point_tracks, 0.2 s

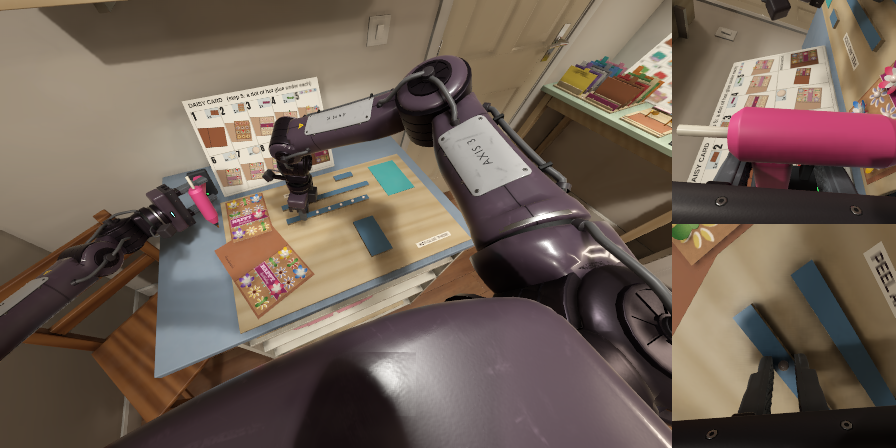R -100 -34 716, -1 57 82, 13 -81 57, 19. L -357 -95 620, 59 -59 55, 8 72 69, 48. Base. Head -23 55. Camera 599, 0 -57 -82
0: (299.0, 185.9, 0.618)
1: (302.3, 217.4, 0.705)
2: (304.9, 207.8, 0.728)
10: (161.8, 213.3, 0.554)
11: (211.5, 198.3, 0.643)
12: (199.8, 178.2, 0.596)
base: (0.000, 0.000, 0.000)
head: (-0.395, 0.959)

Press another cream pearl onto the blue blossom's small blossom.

0: (298.9, 186.2, 0.618)
1: (302.2, 217.5, 0.706)
2: (304.8, 207.9, 0.728)
10: (161.7, 213.3, 0.554)
11: (211.3, 198.2, 0.642)
12: (199.7, 178.2, 0.596)
